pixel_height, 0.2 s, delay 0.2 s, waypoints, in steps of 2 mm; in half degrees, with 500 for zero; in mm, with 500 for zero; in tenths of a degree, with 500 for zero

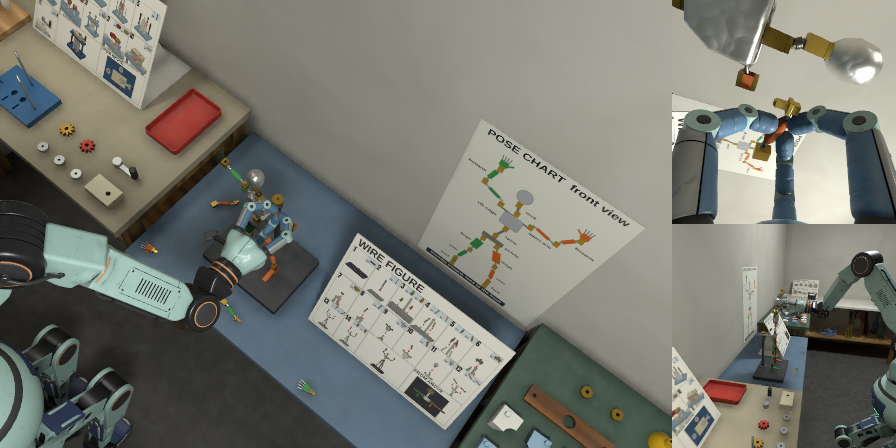R -6 1125 578, 60 -2 80, 11 -99 -11, 9, tips 0 -15 132, 10 6 132, -9 6 131. Base. Camera 2192, 8 89 44, 100 -9 0

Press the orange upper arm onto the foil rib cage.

R283207527502503498491t500508495i494491492m503490495 B501500500
